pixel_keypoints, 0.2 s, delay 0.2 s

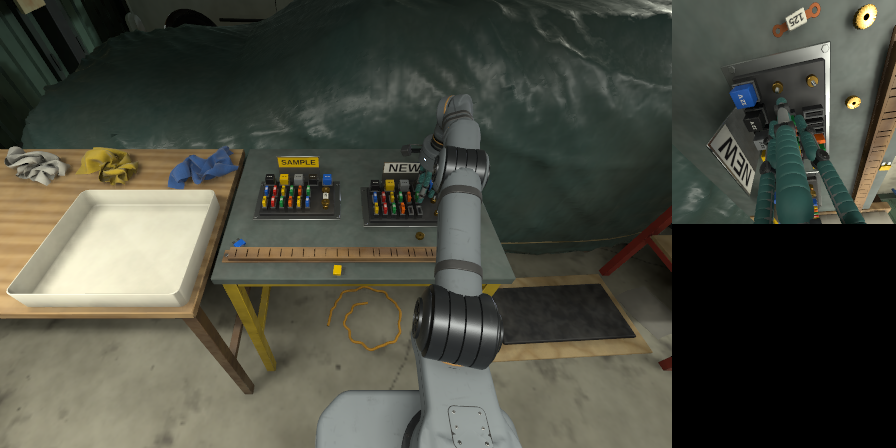R 276 -96 1006, -3 58 82, 51 71 -49, 34. Base. Head 0 49. Camera 755, 0 -66 -75

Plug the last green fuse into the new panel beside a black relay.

R596413503580448500589462505 B500500500
